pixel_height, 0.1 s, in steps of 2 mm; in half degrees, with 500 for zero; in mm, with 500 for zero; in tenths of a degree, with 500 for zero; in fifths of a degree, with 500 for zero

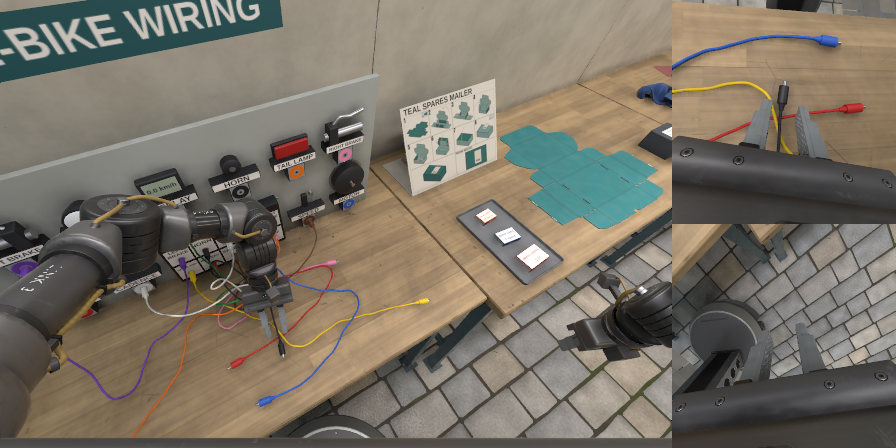R 489 643 195, -1 100 10, 99 0 10, 28. L -146 739 259, 16 80 -57, -96 0 -27, 28. Base. Head 0 52. Camera 1596, 0 78 62, 100 0 0

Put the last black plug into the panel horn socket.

R573343477 L275331426501499500500 B500500500
